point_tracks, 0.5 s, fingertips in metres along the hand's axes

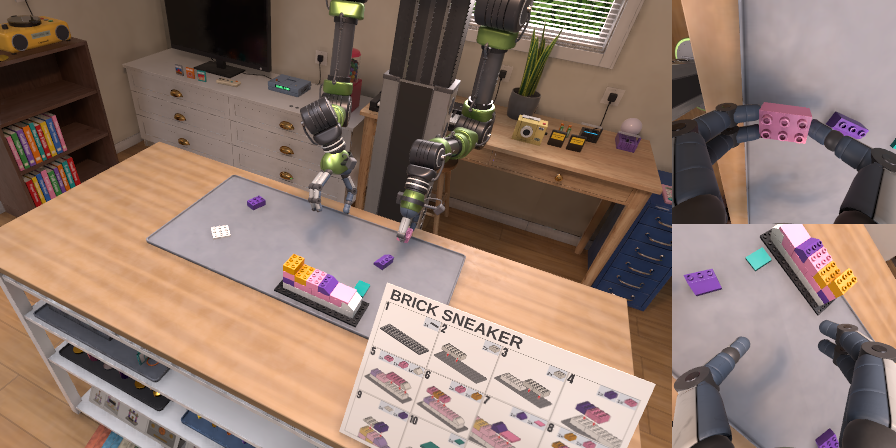R -10 -45 1133, -11 99 6, -81 -5 -58, 76, tips 0 -47 145, 12 46 147, -12 46 146. L 193 33 1210, -8 78 62, -40 54 -74, 41, tips 0 30 128, 12 -29 131, -12 -29 130. Base. Camera 1662, 8 -79 -61
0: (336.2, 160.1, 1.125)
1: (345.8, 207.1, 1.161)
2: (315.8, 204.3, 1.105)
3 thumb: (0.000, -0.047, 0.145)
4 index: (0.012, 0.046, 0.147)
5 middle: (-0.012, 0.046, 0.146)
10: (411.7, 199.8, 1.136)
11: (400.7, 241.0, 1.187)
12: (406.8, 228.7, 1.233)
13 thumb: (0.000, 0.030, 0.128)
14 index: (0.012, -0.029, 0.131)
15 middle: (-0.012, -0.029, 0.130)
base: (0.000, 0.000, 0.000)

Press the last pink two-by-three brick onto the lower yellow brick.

0: (343.2, 153.5, 1.146)
1: (355.4, 197.4, 1.197)
2: (322.3, 190.1, 1.217)
3 thumb: (0.000, -0.048, 0.146)
10: (370.2, 199.5, 1.031)
11: (360.8, 242.7, 1.089)
12: (367.9, 232.6, 1.122)
13 thumb: (0.000, 0.014, 0.121)
14 index: (0.012, -0.017, 0.126)
15 middle: (-0.012, -0.016, 0.126)
